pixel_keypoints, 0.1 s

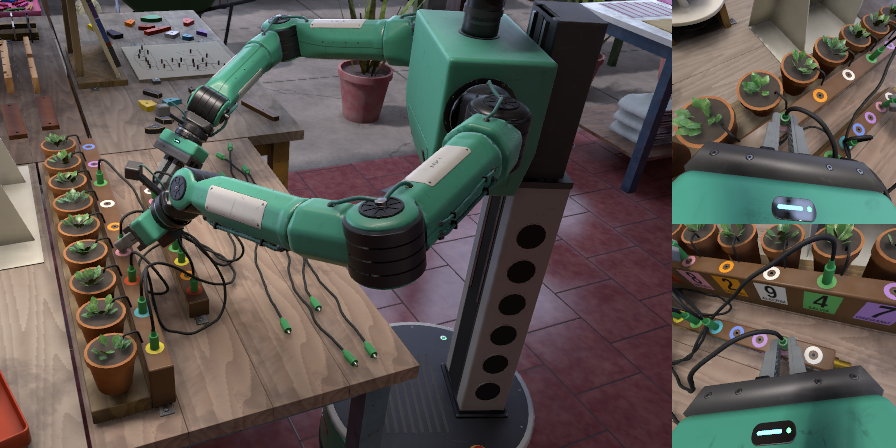R -382 -77 1435, -51 86 -9, -76 -40 51, 12. L -374 31 1195, -73 40 55, 35 -48 80, 12. Camera 803, 8 -84 -54

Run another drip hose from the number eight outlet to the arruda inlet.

R351380503326453505319448501 L330490505294527501287535509
